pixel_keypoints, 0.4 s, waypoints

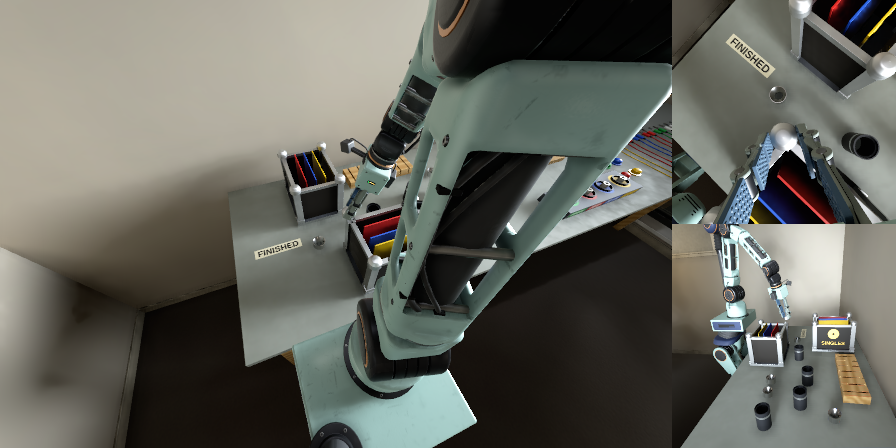R 43 -47 638, -30 52 80, 23 -77 59, 35. Base. Head -20 52. Camera 699, 0 -62 -79

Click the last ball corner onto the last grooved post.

R534437514516483529518475496
